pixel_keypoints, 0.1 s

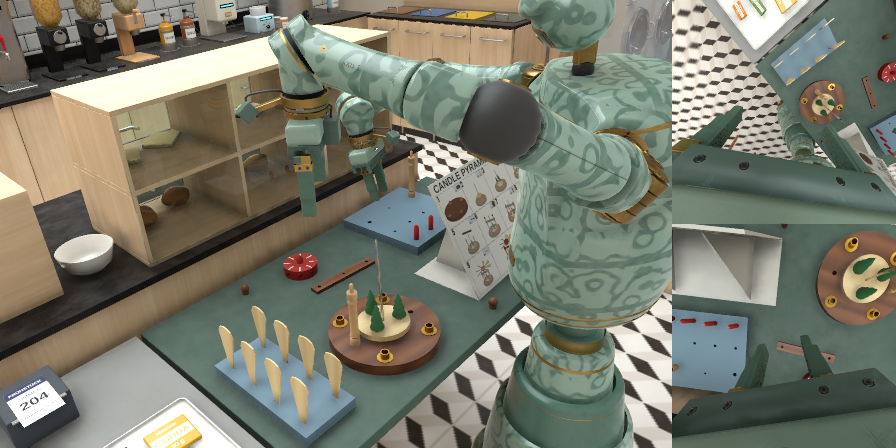R 104 -80 1413, 29 89 36, -40 46 -80, 46. L -33 -52 882, 7 87 48, 9 -49 87, 110. Base. Camera 853, -7 -88 -48

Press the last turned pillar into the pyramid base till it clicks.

R533369533550428533543444533 B500500500
